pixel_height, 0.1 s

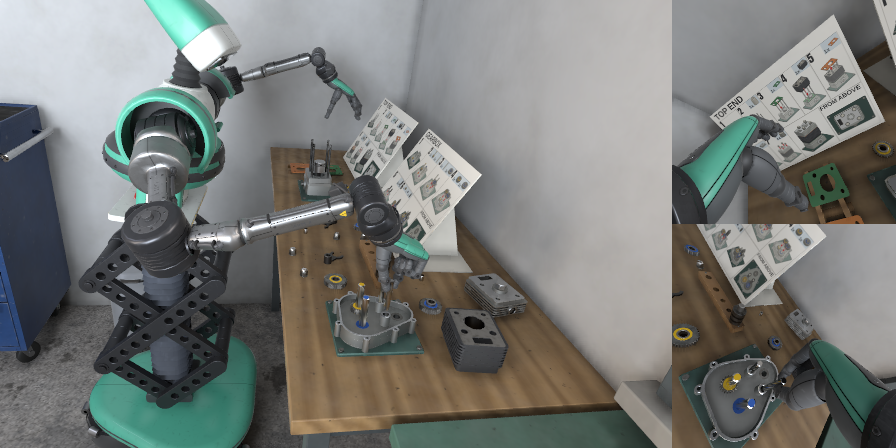R 149 455 714, -1 100 0, 80 1 60, 0, tips 15 36 124, 16 57 126, 6 45 63, -10 42 56, -22 42 51. L 58 349 1646, 0 100 -1, -97 0 -25, 96, tips 15 12 123, 21 -106 124, 4 -106 125, -13 -107 122, -28 -104 102. Base. Camera 574, 4 43 90, 100 -10 0

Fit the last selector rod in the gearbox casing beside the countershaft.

R390287110502500498499t501508498i501492497m500500500r500500500l500500500 L342115225
